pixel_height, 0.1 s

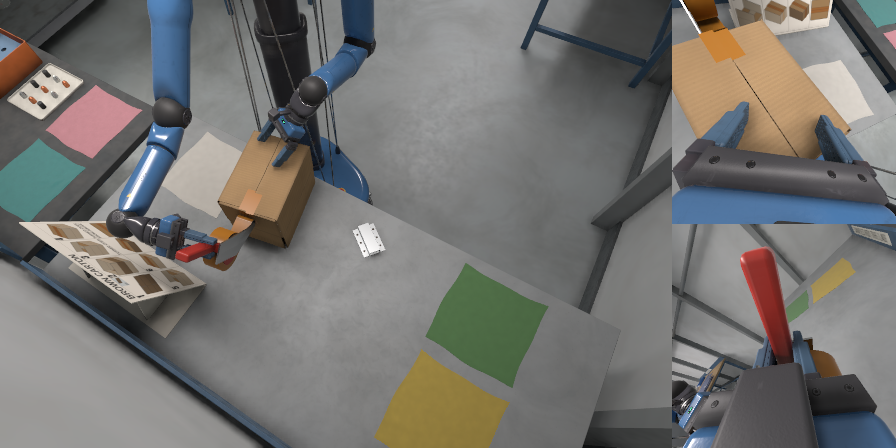R -356 944 392, 96 14 -26, -29 61 -74, 26. L -243 1017 729, -63 69 -35, -48 0 88, 94. Base. Camera 1239, -4 90 43, 100 5 0

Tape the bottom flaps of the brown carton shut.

R208246299502499499474 L270150217501500499500 B500500500
